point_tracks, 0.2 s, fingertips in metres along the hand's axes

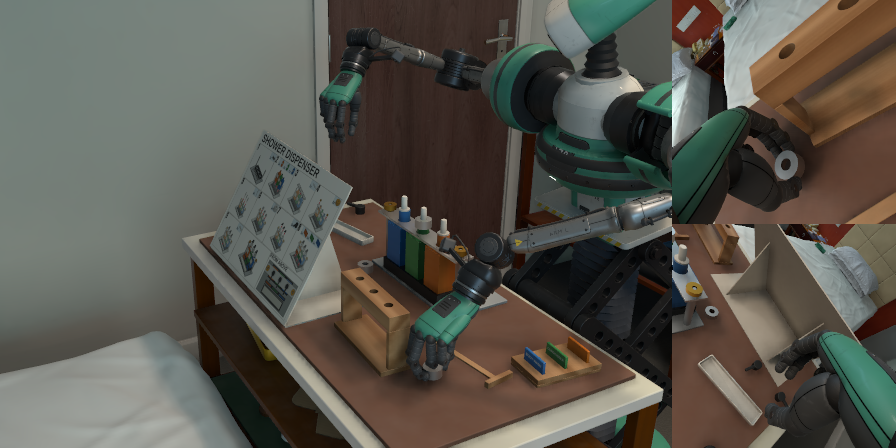R 21 -205 1903, 1 92 40, -54 34 -77, 37, tips 15 21 124, 24 73 125, 6 73 125, -10 40 67, -21 39 60. L 160 238 1397, 1 92 40, 87 -21 45, 26, tips 15 -25 124, 24 -66 125, 6 -66 125, -10 -40 65, -21 -39 58. Base. Camera 1627, -1 -92 -40
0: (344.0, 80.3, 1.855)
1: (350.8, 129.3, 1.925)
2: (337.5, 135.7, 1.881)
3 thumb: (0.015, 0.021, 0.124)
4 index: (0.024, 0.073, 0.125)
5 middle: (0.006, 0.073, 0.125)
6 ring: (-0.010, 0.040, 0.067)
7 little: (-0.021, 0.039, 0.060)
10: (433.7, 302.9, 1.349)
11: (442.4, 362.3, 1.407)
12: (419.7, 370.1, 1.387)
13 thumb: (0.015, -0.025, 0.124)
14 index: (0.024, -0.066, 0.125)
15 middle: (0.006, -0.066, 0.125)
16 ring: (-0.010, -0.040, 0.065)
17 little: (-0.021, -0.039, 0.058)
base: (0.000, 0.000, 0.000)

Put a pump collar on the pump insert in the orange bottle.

0: (344.0, 80.2, 1.855)
1: (350.8, 129.3, 1.925)
2: (337.6, 135.6, 1.881)
5 middle: (0.006, 0.072, 0.125)
6 ring: (-0.011, 0.040, 0.066)
7 little: (-0.022, 0.039, 0.060)
10: (434.6, 279.4, 1.333)
11: (439.2, 341.7, 1.388)
12: (424.4, 347.1, 1.373)
13 thumb: (0.017, -0.044, 0.119)
14 index: (0.023, -0.057, 0.123)
15 middle: (0.006, -0.057, 0.122)
16 ring: (-0.010, -0.040, 0.062)
17 little: (-0.020, -0.040, 0.056)
